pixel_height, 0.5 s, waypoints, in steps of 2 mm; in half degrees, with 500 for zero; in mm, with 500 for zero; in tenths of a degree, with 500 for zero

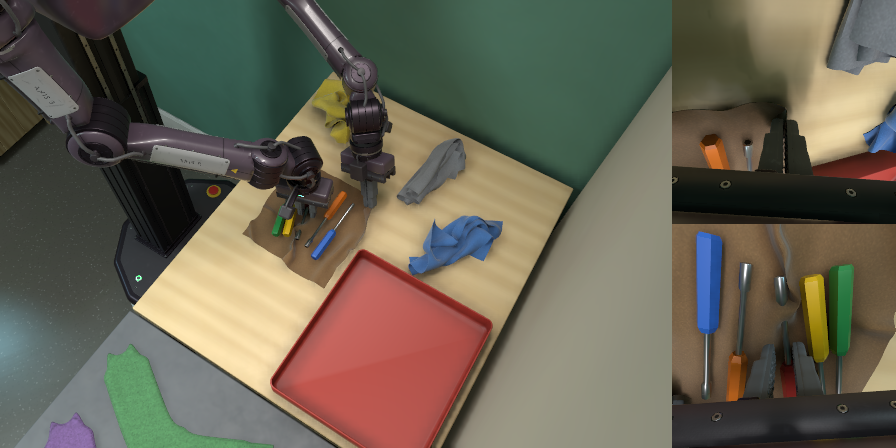R -40 1137 661, 3 100 4, -96 2 27, 16. L 99 1133 685, 11 89 -44, 79 -34 -50, 2. Base. Camera 1957, 2 88 48, 100 -2 0

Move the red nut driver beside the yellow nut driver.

R307211407501500500499 L369200412500500500498 B500500500
